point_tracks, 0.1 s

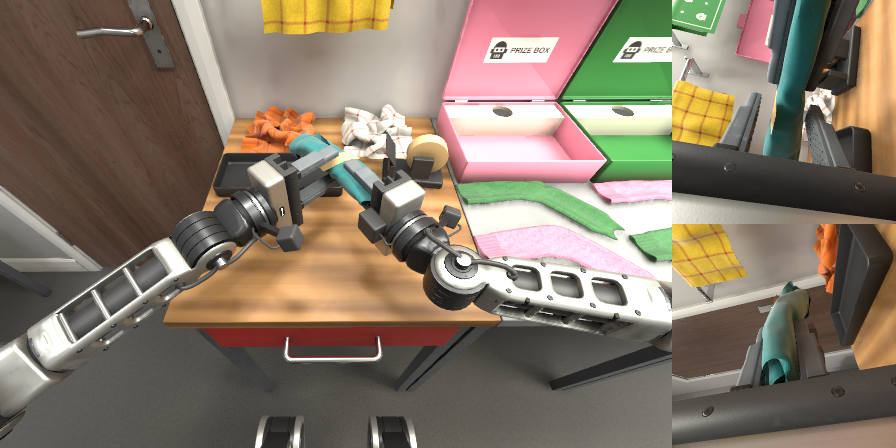R 25 -75 456, -54 -66 52, 0 62 79, 22. L -11 -87 464, 74 -53 42, 0 62 79, 44. Base. Head 0 52. Camera 1249, 0 -62 -79
0: (402.9, 226.4, 0.393)
1: (352.2, 163.5, 0.440)
2: (351.0, 183.8, 0.472)
10: (263.1, 205.5, 0.414)
11: (328.2, 182.0, 0.489)
12: (327.6, 150.3, 0.439)
base: (0.000, 0.000, 0.000)
head: (0.000, 0.908)

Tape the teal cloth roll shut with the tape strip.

0: (402.9, 226.4, 0.393)
1: (352.0, 165.9, 0.443)
2: (351.1, 181.4, 0.468)
10: (268.8, 202.9, 0.418)
11: (332.6, 179.9, 0.493)
12: (332.5, 148.2, 0.442)
